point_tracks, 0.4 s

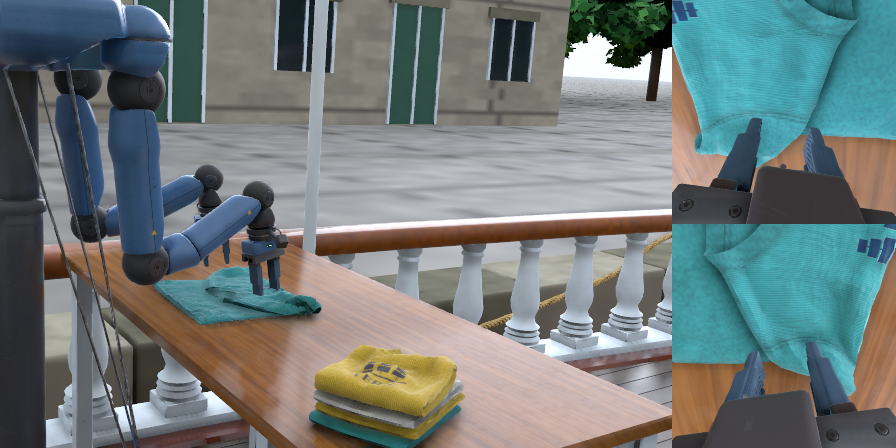R -167 151 1986, 6 96 26, 67 -23 70, 43. L -321 96 2214, 5 96 27, -97 11 -24, 44. Base. Camera 612, 6 -98 -20
0: (261.1, 237.9, 1.955)
1: (255.5, 289.6, 1.964)
2: (274.9, 282.1, 2.009)
10: (211.4, 215.5, 2.183)
11: (203.4, 260.2, 2.207)
12: (227.3, 257.3, 2.222)
base: (0.000, 0.000, 0.000)

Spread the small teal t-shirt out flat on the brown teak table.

0: (256.1, 245.2, 1.967)
1: (248.2, 296.5, 1.971)
2: (266.8, 290.1, 2.019)
10: (211.6, 224.5, 2.170)
11: (201.0, 269.1, 2.192)
12: (225.4, 267.6, 2.205)
